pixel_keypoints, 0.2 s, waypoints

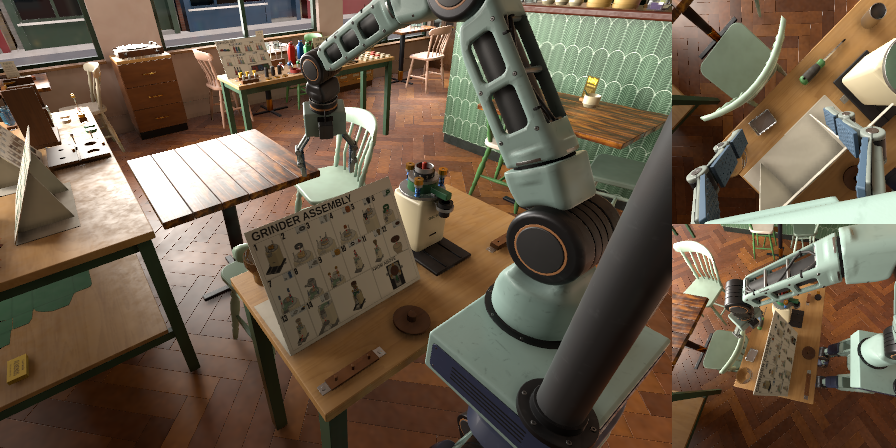R -22 -146 989, 3 66 75, 100 -9 4, 112. Base. Camera 734, -3 -82 -57

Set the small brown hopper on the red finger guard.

R471376503451437498500432499 B500500500
